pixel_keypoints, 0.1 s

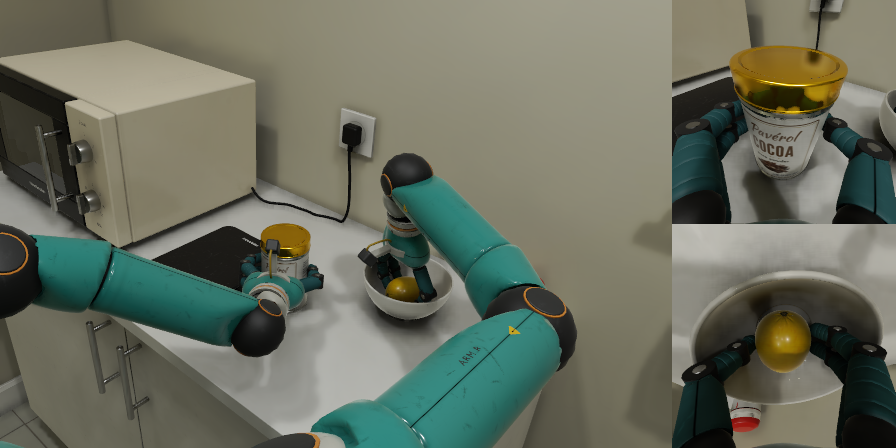R 118 115 954, 7 77 64, -52 -51 68, 57, tips 0 -38 145, 12 36 147, -12 36 146. L -86 73 942, 6 -25 97, 99 10 -4, 70, tips 0 45 145, 12 -42 146, -12 -42 146. Camera 600, 6 -87 -49

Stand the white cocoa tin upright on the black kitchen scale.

R569520500584622498554579502t500498500i500503500m500501500 L436603500470567500426561500t500463490i500531493m500530494
